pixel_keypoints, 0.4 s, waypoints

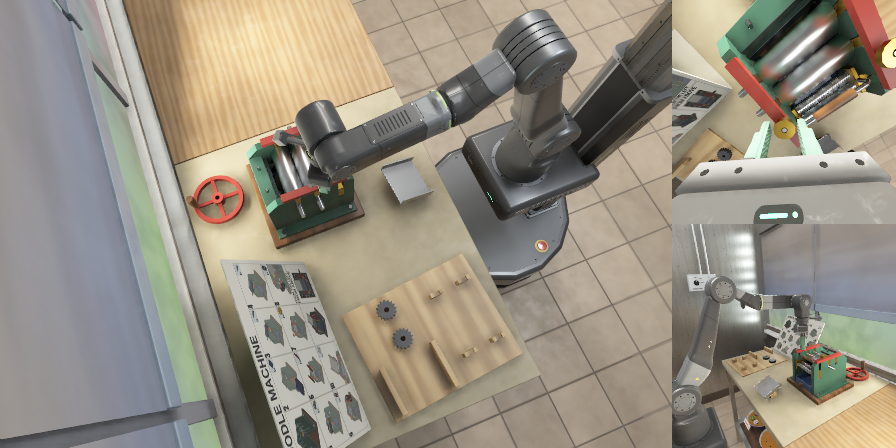R -21 -99 1026, 3 32 95, 20 -93 31, 37. Base. Camera 1144, -3 -31 -95

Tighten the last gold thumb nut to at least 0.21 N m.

R487395500498445501481419498 B500500500
